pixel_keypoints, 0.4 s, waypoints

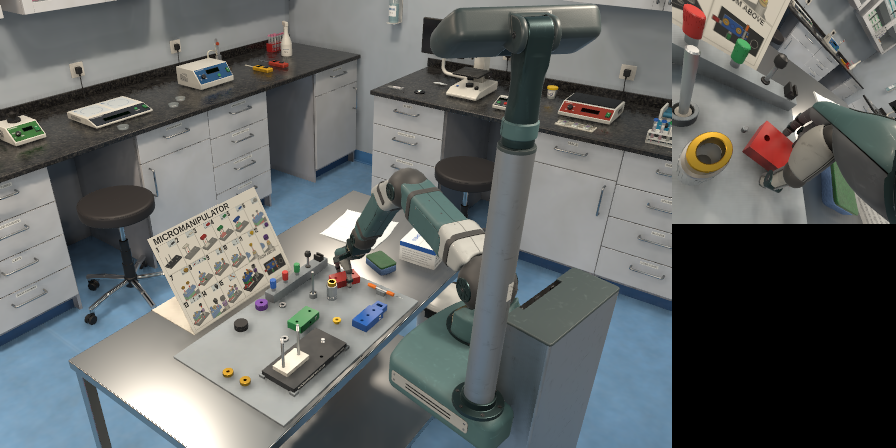R 25 169 1947, 2 87 49, -39 -45 80, 45, tips 15 5 125, 15 88 125, 6 44 74. Base. Camera 1125, 0 -87 -49

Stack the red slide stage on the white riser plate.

R505530499510584502503571497t500505500i500494500m500500499
